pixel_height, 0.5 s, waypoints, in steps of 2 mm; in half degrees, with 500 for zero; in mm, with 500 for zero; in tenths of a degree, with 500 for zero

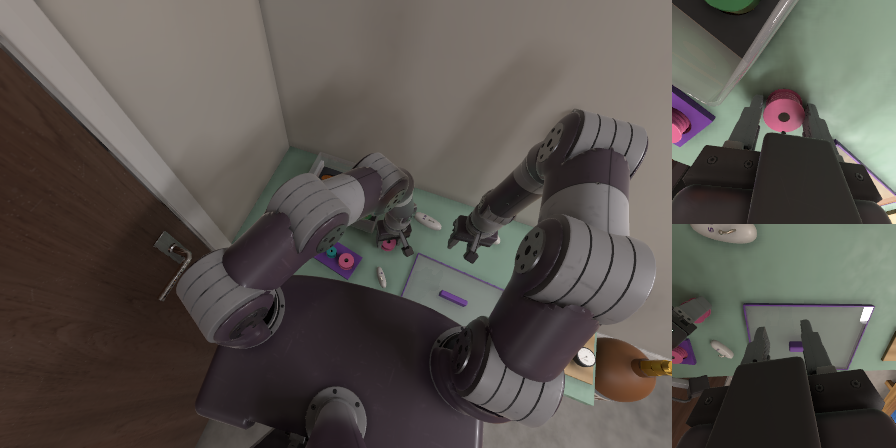R 345 796 321, 0 100 1, 97 0 -25, 41. L 168 920 382, 0 100 0, 99 0 14, 52. Base. Camera 1721, 0 90 44, 100 0 0

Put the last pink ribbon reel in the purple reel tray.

L388239409501500499485
